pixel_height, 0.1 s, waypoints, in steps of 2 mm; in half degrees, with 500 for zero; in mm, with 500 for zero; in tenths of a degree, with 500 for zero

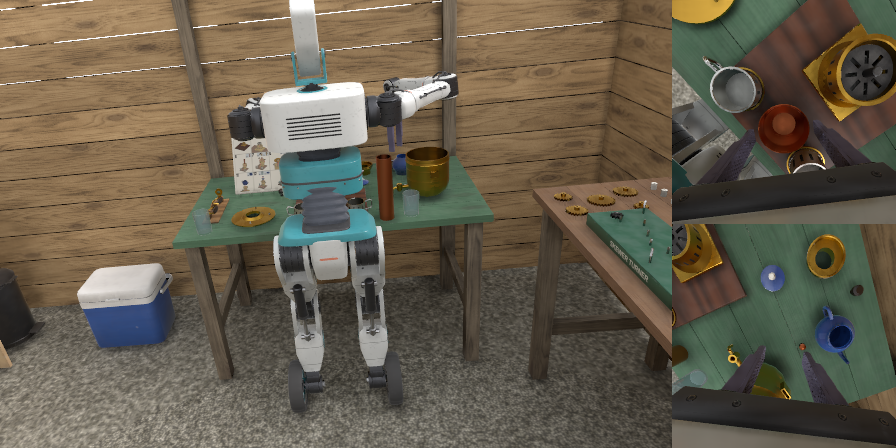R 190 702 2114, 0 100 0, 52 0 85, 65. L -107 808 1836, -2 100 1, 50 0 87, 102. Base. Camera 1619, -4 45 89, 100 10 0

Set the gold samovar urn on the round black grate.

R397144465500496501486 L327196413500500500500 B500500500
